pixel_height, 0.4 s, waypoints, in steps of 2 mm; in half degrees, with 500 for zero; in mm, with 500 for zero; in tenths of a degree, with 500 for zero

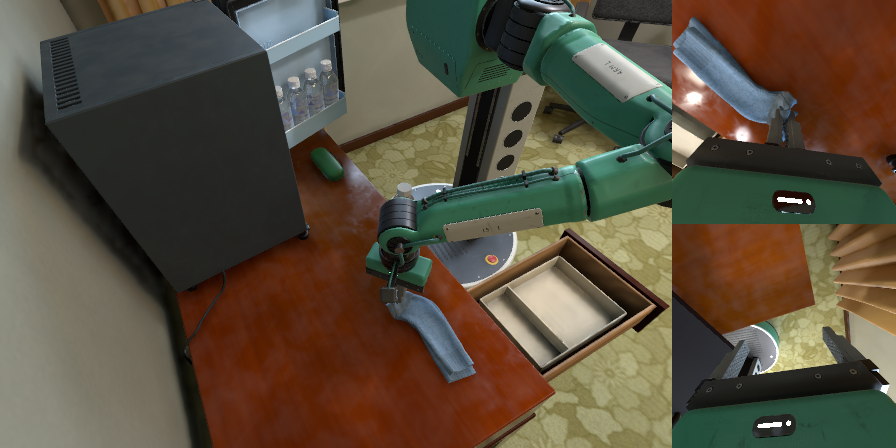R -237 509 1284, 0 100 0, -32 0 95, 110. L 63 670 395, 0 100 -1, -89 1 46, 5. Base. Camera 1498, -7 75 66, 100 9 0

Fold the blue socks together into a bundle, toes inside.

R278039494 L414301417500544500495 B500500500
